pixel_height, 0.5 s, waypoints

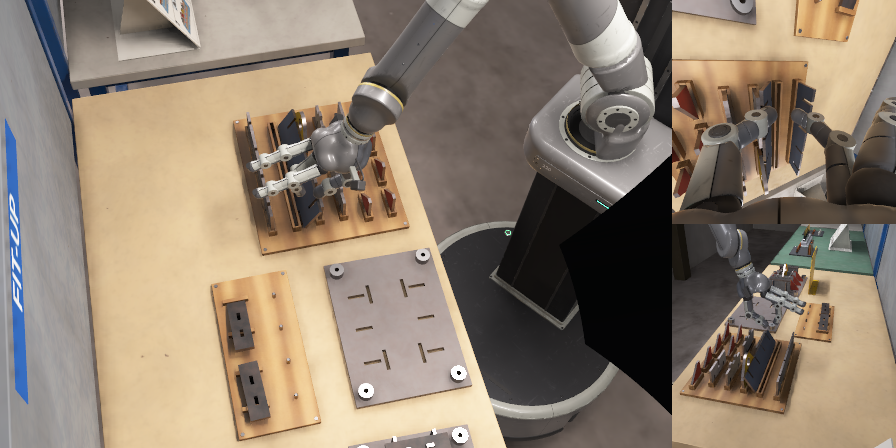R -8 1365 926, -43 90 -10, -87 -44 -21, 18, tips 0 -22 176, 30 123 158, 0 20 179, -30 125 157. Base. Camera 1477, 2 85 53, 100 -3 0

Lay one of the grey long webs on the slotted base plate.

R316147107495500520501i500503498m500500500r500500500 B500500500
